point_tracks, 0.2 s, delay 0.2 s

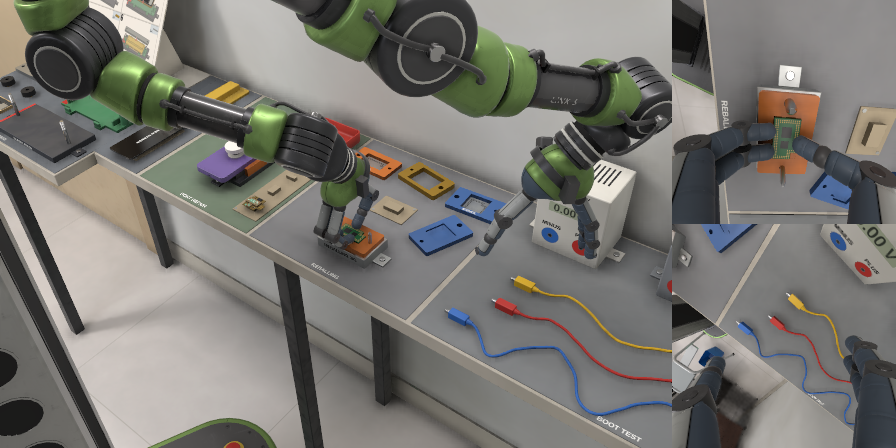R 275 29 979, -6 79 60, 99 -2 13, 126, tips 0 -75 146, 12 74 147, -12 74 147. L 25 17 1182, 9 74 67, 64 -56 53, 16, tips 0 17 129, 12 -16 130, -12 -16 131. Base. Camera 807, -7 -76 -65
0: (558.5, 170.3, 0.907)
1: (484.6, 245.1, 0.970)
2: (587.0, 243.0, 0.988)
3: (0.000, -0.075, 0.146)
4: (0.012, 0.074, 0.147)
5: (-0.012, 0.074, 0.147)
10: (343.6, 176.2, 1.102)
11: (356.7, 226.9, 1.191)
12: (343.1, 239.3, 1.172)
13: (0.000, 0.017, 0.129)
14: (0.012, -0.016, 0.130)
15: (-0.012, -0.016, 0.131)
base: (0.000, 0.000, 0.000)

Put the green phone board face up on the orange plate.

0: (558.5, 170.2, 0.907)
1: (484.6, 245.0, 0.970)
2: (587.0, 243.0, 0.988)
10: (343.4, 176.5, 1.102)
11: (356.3, 227.3, 1.191)
12: (342.9, 239.5, 1.173)
13: (0.000, 0.018, 0.129)
14: (0.012, -0.017, 0.130)
15: (-0.012, -0.017, 0.131)
